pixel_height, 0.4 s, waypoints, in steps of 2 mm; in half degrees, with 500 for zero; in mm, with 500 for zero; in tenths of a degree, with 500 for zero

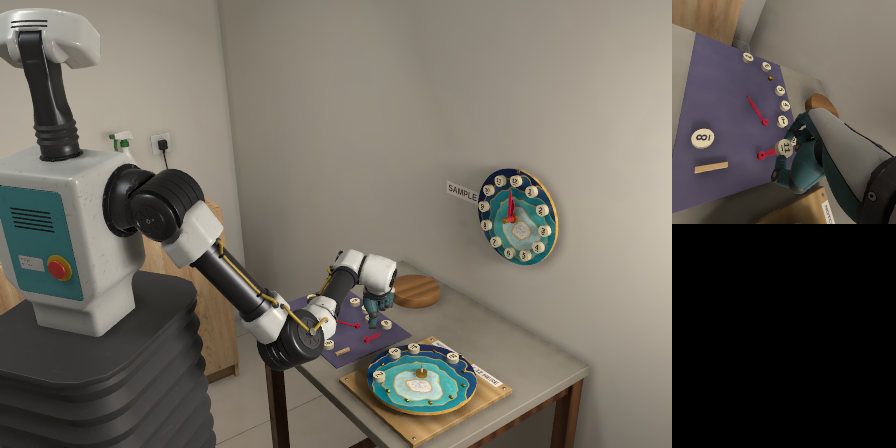R 59 874 1352, 0 100 0, 3 0 100, 12, tips 17 28 107, 17 64 108, 7 45 63, -10 42 57, -22 41 52. Base. Camera 1729, -1 41 91, 100 4 0

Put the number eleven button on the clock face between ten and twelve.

R412332435500489501488t500510495i502488494m500500500r500502499l501500500 B500500500
